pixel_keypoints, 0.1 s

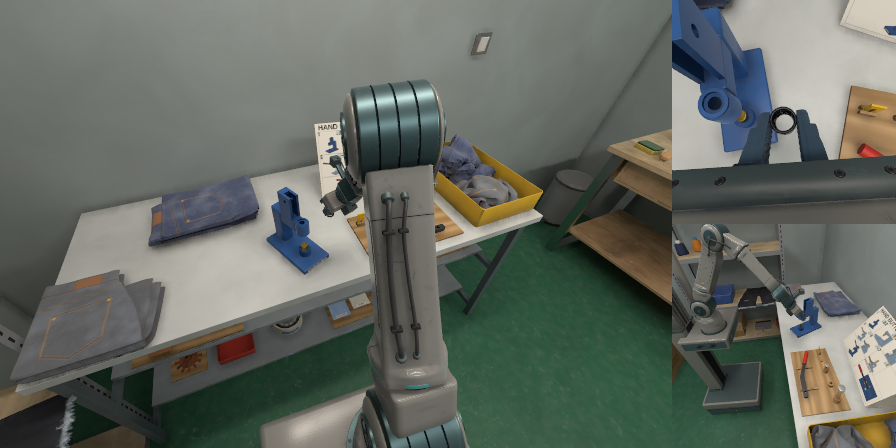R -15 -44 858, -35 28 89, 79 -42 45, 24. Base. Head -18 43. Camera 746, 0 -73 -69

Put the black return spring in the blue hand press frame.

R495456459476483465485476460 B500500500
